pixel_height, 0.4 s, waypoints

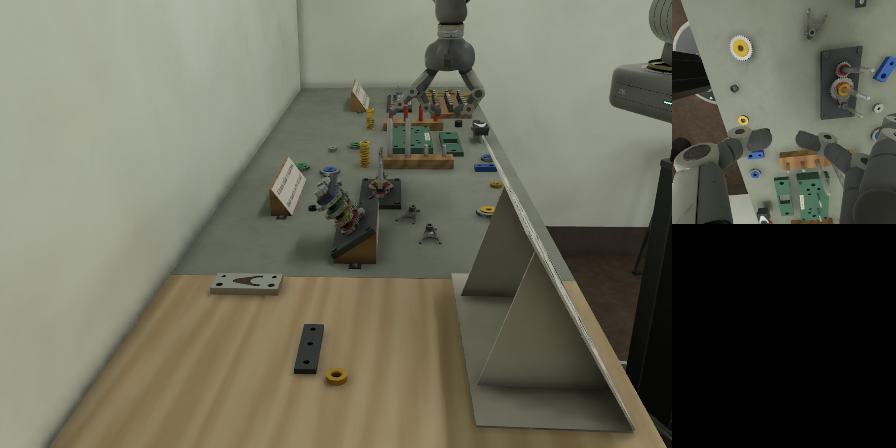R 253 352 1507, 0 100 0, -97 0 25, 28, tips 0 -27 158, 30 125 157, 0 25 161, -30 123 159. Base. Camera 552, -1 38 92, 100 3 0

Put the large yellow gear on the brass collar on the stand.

R474170089500501500509t500495500i500500500m500504500r500502498 B500500500
